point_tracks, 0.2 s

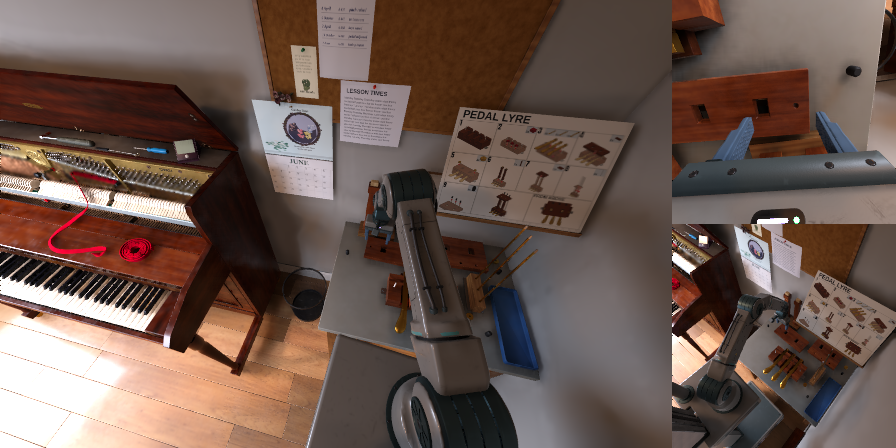R 175 64 1023, 1 65 76, -96 -20 19, 77. Base. Camera 920, 0 -65 -76
0: (379.6, 219.2, 0.933)
1: (387.3, 240.4, 1.014)
2: (364.7, 235.5, 1.032)
base: (0.000, 0.000, 0.000)

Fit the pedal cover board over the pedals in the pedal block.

0: (378.7, 219.1, 0.939)
1: (386.4, 240.0, 1.022)
2: (364.0, 235.2, 1.040)
